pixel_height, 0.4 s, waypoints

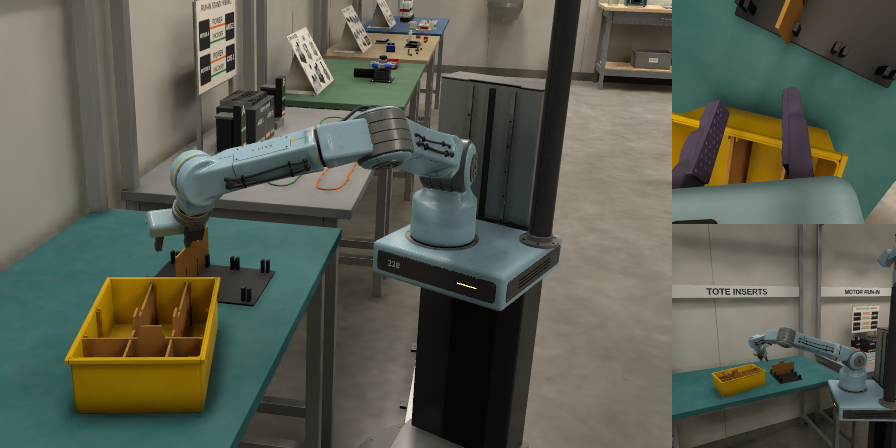R -276 564 1434, -25 82 52, 90 0 43, 45. Camera 719, 1 34 94, 100 -3 0

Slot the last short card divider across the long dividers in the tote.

R196221152501559500500
